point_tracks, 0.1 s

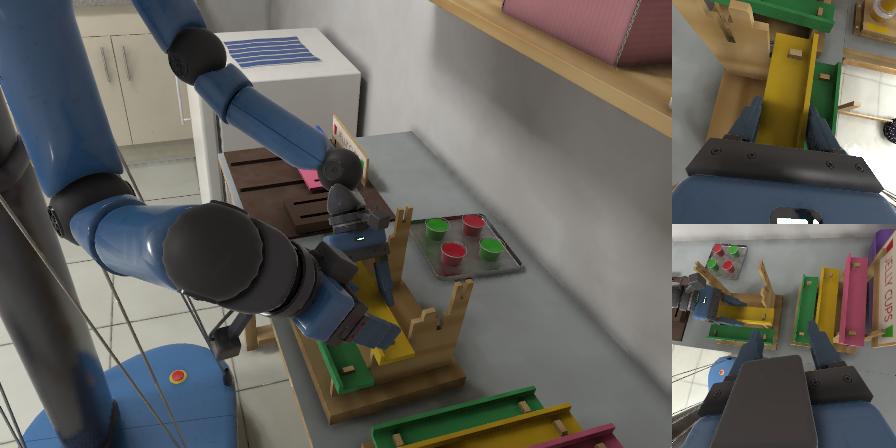R 31 97 574, 56 34 76, 56 51 -65, 64. L 53 131 865, 21 98 0, -94 20 -29, 59. Base. Camera 738, 5 -80 -60
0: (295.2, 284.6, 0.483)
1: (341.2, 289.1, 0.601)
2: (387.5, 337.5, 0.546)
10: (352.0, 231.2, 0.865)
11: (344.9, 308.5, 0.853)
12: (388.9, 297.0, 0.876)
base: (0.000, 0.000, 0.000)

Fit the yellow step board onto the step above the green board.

0: (297.0, 285.2, 0.483)
1: (342.5, 289.6, 0.601)
2: (388.9, 338.1, 0.546)
10: (352.4, 232.9, 0.868)
11: (341.5, 310.6, 0.855)
12: (390.8, 298.2, 0.882)
